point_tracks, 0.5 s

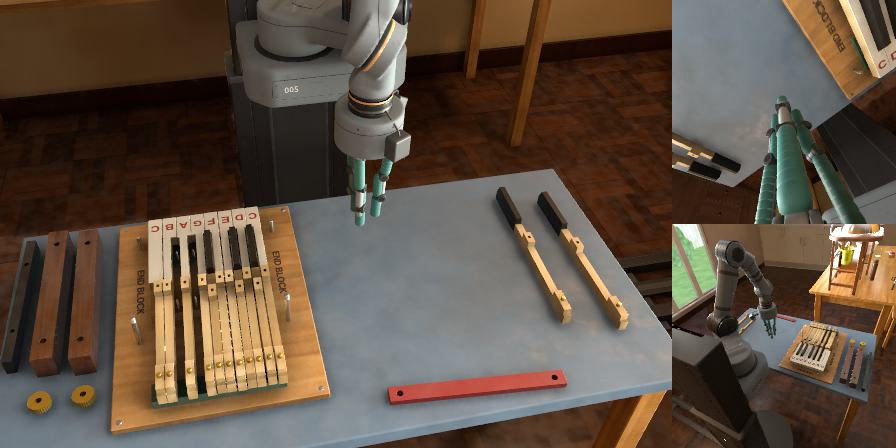R 45 -23 1122, -2 73 68, -98 11 -15, 23. Base. Camera 840, 0 -74 -67
0: (366.2, 149.2, 1.041)
1: (375.6, 207.5, 1.125)
2: (349.5, 210.3, 1.119)
base: (0.000, 0.000, 0.000)

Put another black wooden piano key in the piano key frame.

0: (441.8, 135.7, 1.065)
1: (446.1, 193.8, 1.149)
2: (420.8, 196.5, 1.143)
